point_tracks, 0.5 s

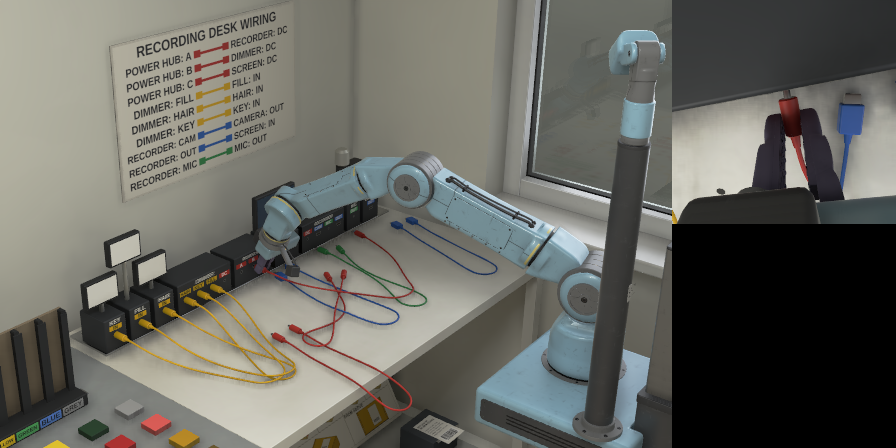R -174 100 2451, -35 69 63, 64 -32 70, 12. Base. Camera 1155, 1 -91 -41
0: (276.3, 230.4, 2.376)
1: (255.1, 268.6, 2.440)
2: (264.7, 263.8, 2.463)
base: (0.000, 0.000, 0.000)

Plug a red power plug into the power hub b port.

0: (271.9, 229.1, 2.383)
1: (252.8, 266.3, 2.452)
2: (258.8, 263.3, 2.466)
